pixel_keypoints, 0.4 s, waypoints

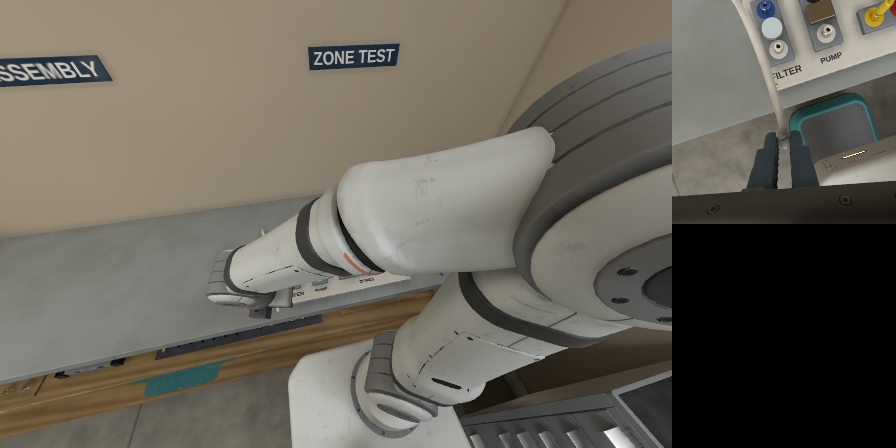R -141 181 526, 2 46 89, 100 0 -2, 10. Base. Head -13 46. Camera 675, 0 -70 -72

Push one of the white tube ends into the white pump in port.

R439569635458573623465577614 B500500500
